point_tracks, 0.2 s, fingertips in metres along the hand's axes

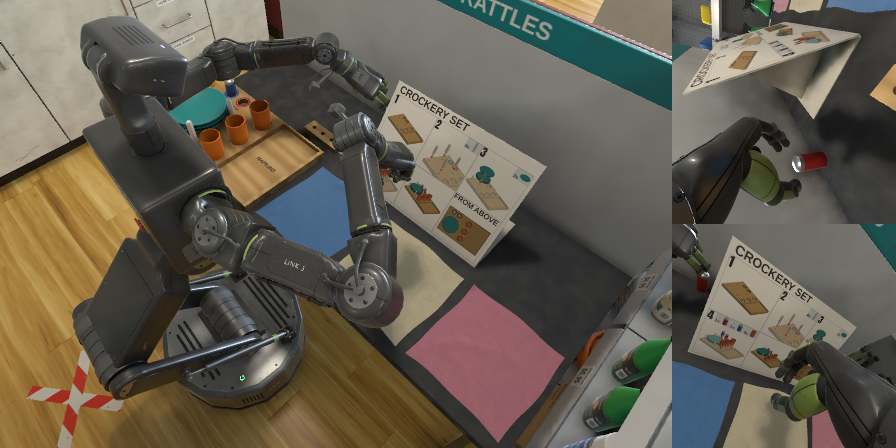R 117 -103 965, 0 57 82, 87 -40 28, 21, tips 15 29 124, 24 65 125, 7 65 125, -10 40 66, -21 39 59. L 121 -372 1272, 43 13 89, -68 -60 42, 49, tips 15 -15 124, 23 -79 125, 6 -79 125, -10 -40 66, -21 -39 59. Base. Camera 1753, 0 -57 -82
0: (392.6, 139.1, 0.866)
1: (378.9, 181.0, 0.959)
2: (393.9, 174.3, 0.970)
3 thumb: (0.015, 0.029, 0.124)
4 index: (0.024, 0.065, 0.125)
5 middle: (0.007, 0.065, 0.125)
6 ring: (-0.010, 0.040, 0.066)
7 little: (-0.021, 0.039, 0.059)
10: (360.1, 82.2, 1.165)
11: (367.0, 93.7, 1.286)
12: (383.7, 104.7, 1.258)
13 thumb: (0.015, -0.015, 0.124)
14 index: (0.023, -0.079, 0.125)
15 middle: (0.006, -0.079, 0.125)
16 ring: (-0.010, -0.040, 0.066)
17 little: (-0.021, -0.039, 0.059)
base: (0.000, 0.000, 0.000)

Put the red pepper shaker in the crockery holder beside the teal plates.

0: (392.6, 139.2, 0.866)
1: (378.9, 181.0, 0.959)
2: (393.8, 174.4, 0.970)
5 middle: (0.007, 0.066, 0.124)
6 ring: (-0.010, 0.040, 0.065)
7 little: (-0.021, 0.039, 0.060)
10: (365.5, 84.3, 1.167)
11: (372.0, 95.5, 1.288)
12: (388.9, 106.5, 1.259)
15 middle: (0.006, -0.080, 0.125)
16 ring: (-0.009, -0.040, 0.066)
